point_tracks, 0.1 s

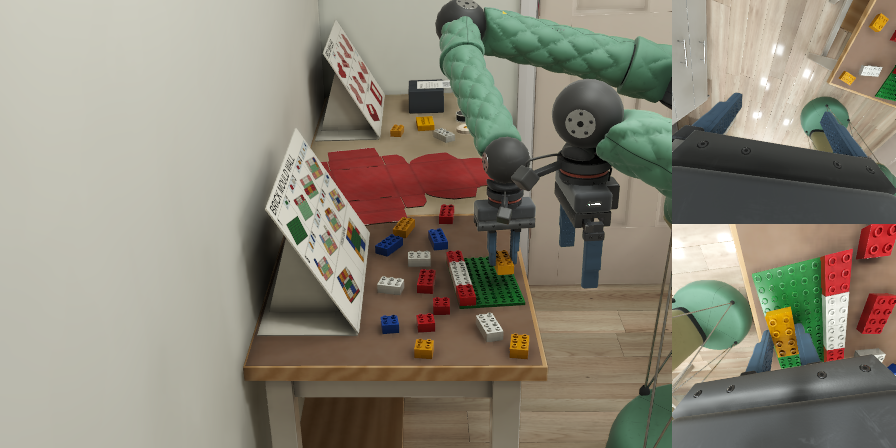R 331 67 1730, 5 90 43, -100 7 -2, 30. L 334 46 1203, 6 90 43, -1 -43 90, 110. Camera 894, -6 -90 -43
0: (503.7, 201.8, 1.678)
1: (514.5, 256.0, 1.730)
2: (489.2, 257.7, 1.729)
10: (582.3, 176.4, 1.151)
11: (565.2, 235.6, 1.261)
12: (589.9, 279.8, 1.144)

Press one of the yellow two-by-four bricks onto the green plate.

0: (508.7, 205.1, 1.699)
1: (517.1, 258.5, 1.752)
2: (496.8, 259.9, 1.751)
10: (582.2, 176.4, 1.151)
11: (565.1, 235.7, 1.261)
12: (589.7, 279.8, 1.144)
